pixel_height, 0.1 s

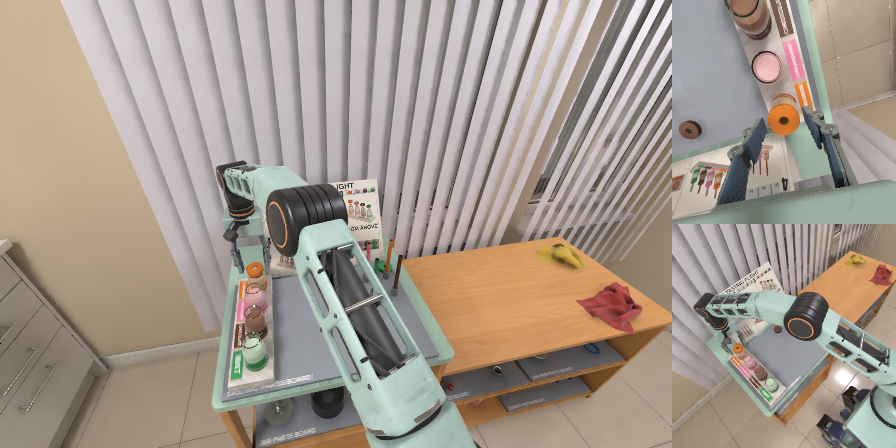R -241 561 606, 0 100 0, -99 0 -16, 62. Base. Camera 699, 0 57 82, 100 0 0

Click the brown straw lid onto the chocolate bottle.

R254259154 B500500500
